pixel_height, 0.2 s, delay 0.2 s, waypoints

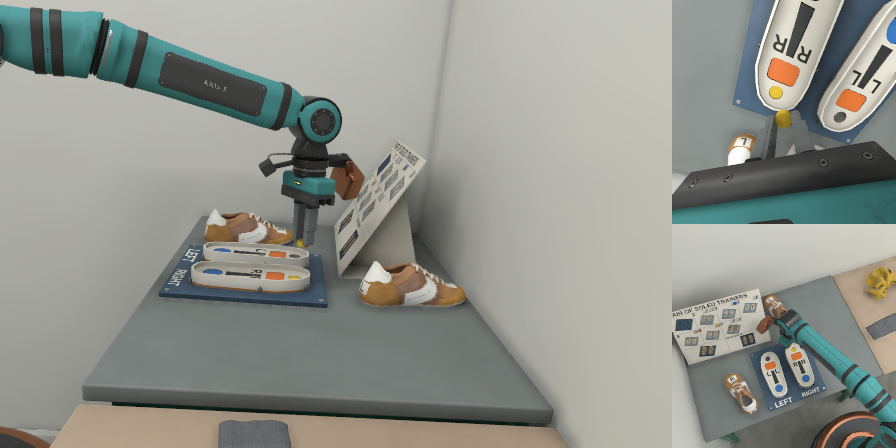R -33 290 1022, 0 100 -1, -62 1 78, 21. Camera 394, 2 24 97, 99 -10 0

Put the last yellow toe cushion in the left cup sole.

R295230084501469500479
